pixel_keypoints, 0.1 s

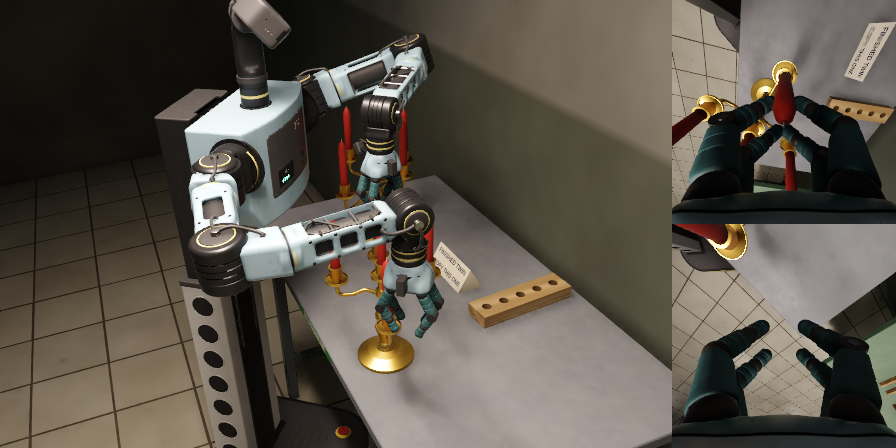R 131 173 1228, 6 86 50, 93 13 -35, 28, tips 19 -22 131, 19 22 131, -19 22 131, -19 -22 131. L 102 -43 1545, 5 86 51, 83 -31 45, 15, tips 19 16 131, 19 -15 131, -19 -7 131, -19 4 131. Base. Camera 1828, -7 -87 -50

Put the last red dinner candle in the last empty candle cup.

R572560500560640499584648501t500500500i500500500m500500500r500500500 L543406505548476502541480507t500493498i500512496m500511496r500490495 B500500500
